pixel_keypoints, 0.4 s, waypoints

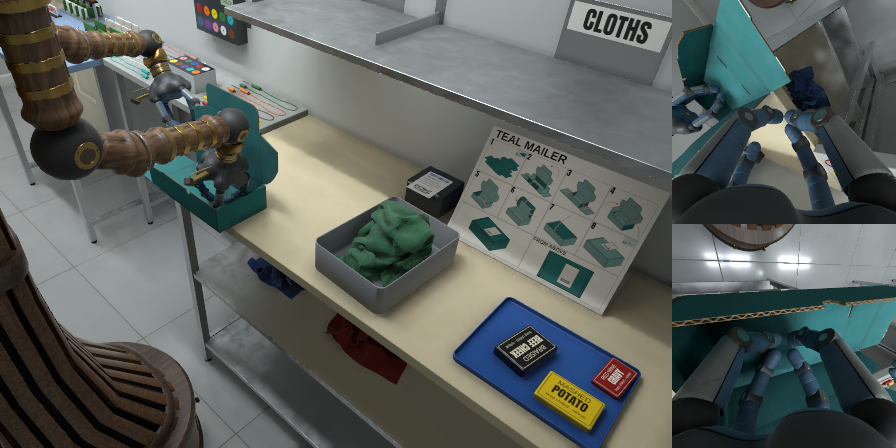R -320 -73 1456, -28 55 79, 1 -82 57, 19, tips 0 -19 178, 20 0 179, 0 20 179, -20 0 179. L -463 -293 1654, 39 91 12, -70 21 68, 65, tips 0 15 179, 15 0 179, 0 -70 179, -15 0 179. Base. Camera 1733, 4 -79 -61

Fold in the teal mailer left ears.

R388422502382473500384452505t500487506i500500500m500500500r499500500 L339306504351364513360357506i500500499m500500500r500500500
